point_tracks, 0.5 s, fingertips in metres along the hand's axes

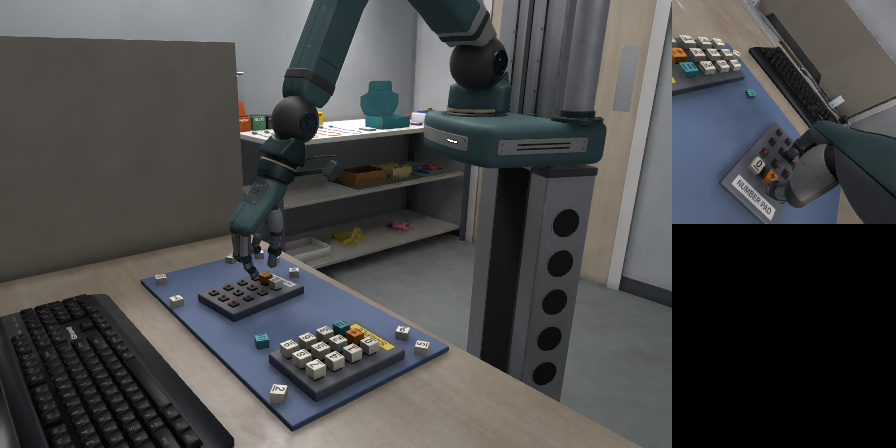R -118 66 809, 7 89 45, -69 37 -62, 10, tips 15 29 125, 16 65 126, 6 43 74. Camera 365, 0 -95 -30
0: (251.1, 195.9, 0.754)
1: (269.0, 260.1, 0.818)
2: (254.2, 268.0, 0.799)
3 thumb: (0.015, 0.029, 0.125)
4 index: (0.016, 0.065, 0.126)
5 middle: (0.006, 0.043, 0.074)

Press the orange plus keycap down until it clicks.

0: (250.2, 201.8, 0.756)
1: (260.3, 269.5, 0.812)
2: (244.6, 275.6, 0.791)
4 index: (0.015, 0.066, 0.126)
